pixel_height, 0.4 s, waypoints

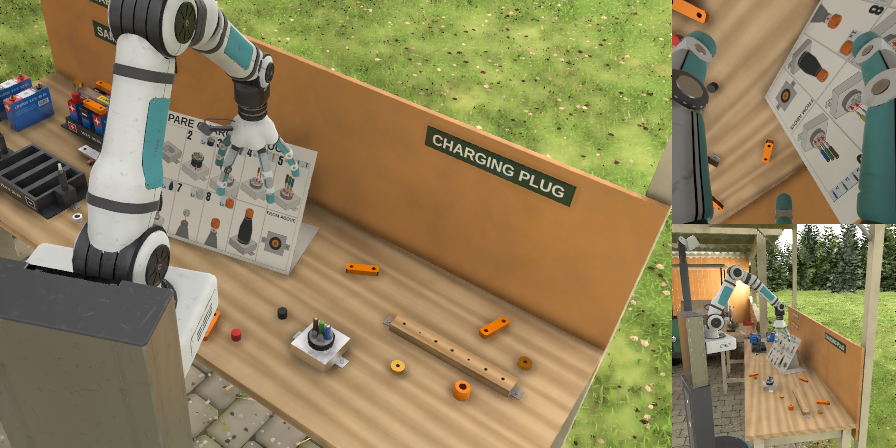R -127 937 1261, 0 100 0, 71 0 70, 158, tips 0 -90 147, 85 -27 147, 53 72 147, -53 72 147, -86 -28 147. Base. Camera 1207, 3 65 76, 100 -5 0

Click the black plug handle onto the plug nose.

R253172271500500500500t500500500i500500500m500500500r500500500l500500500 B514512505
